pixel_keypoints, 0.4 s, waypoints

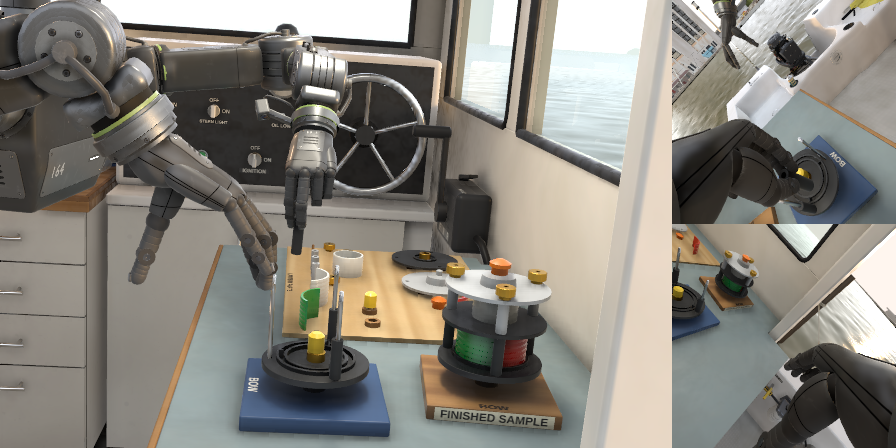R -111 39 670, -7 97 23, 97 1 24, 81, tips 13 -10 103, 18 89 104, 3 90 105, -11 90 102, -24 88 86. L -51 -7 1080, -6 97 24, 4 -24 97, 6, tips 12 -30 104, 20 -46 105, 5 -51 105, -8 -36 48, -18 -34 44. Base. Camera 467, 7 -97 -23

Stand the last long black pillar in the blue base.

R370352501 L444368429441510428436515432t500493498i500502499m500504498r500500500l500500500 B500500500
